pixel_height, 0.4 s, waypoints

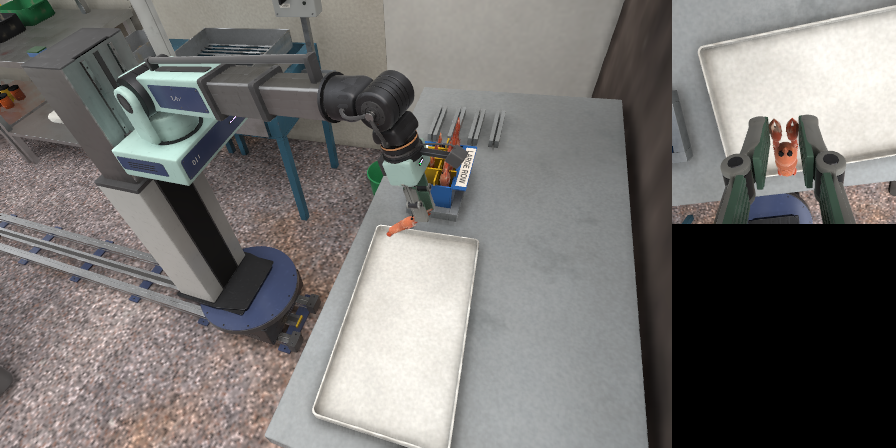R 82 563 537, 25 96 -12, -46 1 -89, 21. Base. Camera 799, -11 73 67, 99 15 0

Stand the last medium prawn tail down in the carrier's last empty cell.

R425144265480503443496
